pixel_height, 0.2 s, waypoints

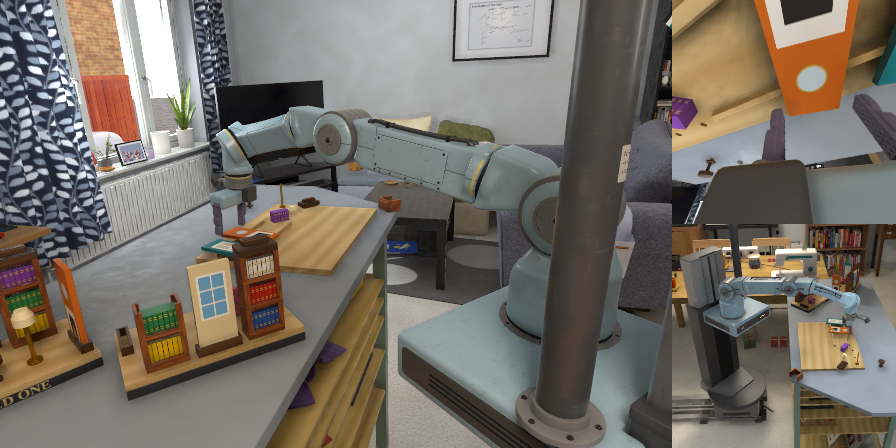R -254 344 1083, -8 100 4, -49 0 -87, 69. Camera 393, -1 32 95, 100 4 0

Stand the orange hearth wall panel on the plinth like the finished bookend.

R239223042499499499482
